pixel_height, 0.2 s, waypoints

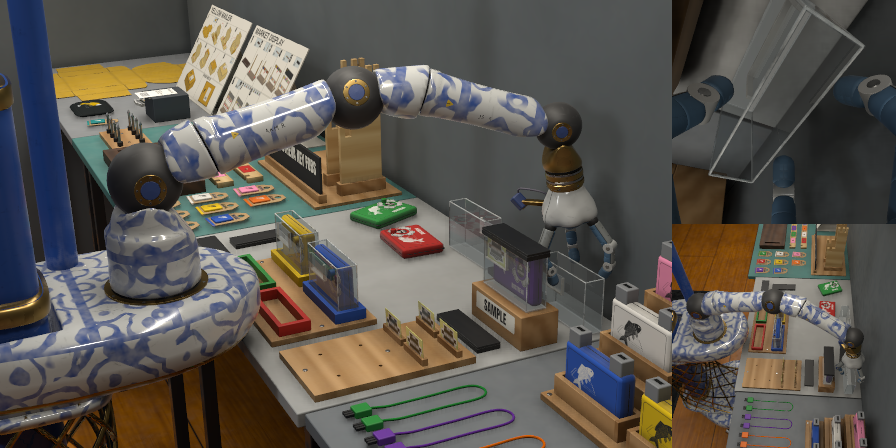R 373 688 1580, 17 98 4, 91 -17 39, 75, tips 0 -46 147, 39 23 147, -40 23 147. Base. Camera 780, -1 35 94, 100 4 0

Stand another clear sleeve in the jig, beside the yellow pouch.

R576268091500500500477t500512500i490494500m511494500 B500500500
